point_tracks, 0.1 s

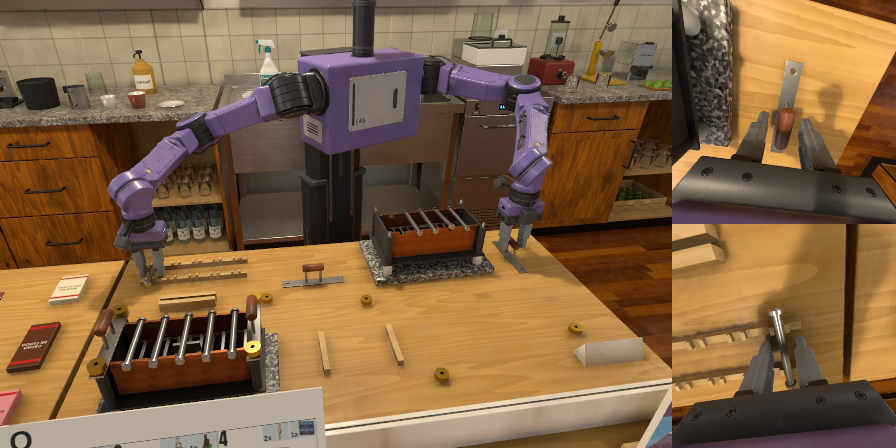R -445 111 1049, 0 87 50, -99 7 -13, 30. L 453 48 1114, 0 87 50, 99 -9 14, 40. Base. Camera 636, 0 -87 -49
0: (140.2, 225.9, 0.989)
1: (161.8, 268.0, 1.052)
2: (140.4, 269.7, 1.046)
10: (521.2, 200.0, 1.054)
11: (522.2, 240.6, 1.118)
12: (500.4, 242.8, 1.109)
base: (0.000, 0.000, 0.000)

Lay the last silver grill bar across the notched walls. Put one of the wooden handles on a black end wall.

0: (140.0, 225.7, 0.989)
1: (155.3, 268.3, 1.050)
2: (146.7, 269.0, 1.047)
10: (521.1, 200.0, 1.054)
11: (514.9, 241.4, 1.115)
12: (507.6, 242.1, 1.112)
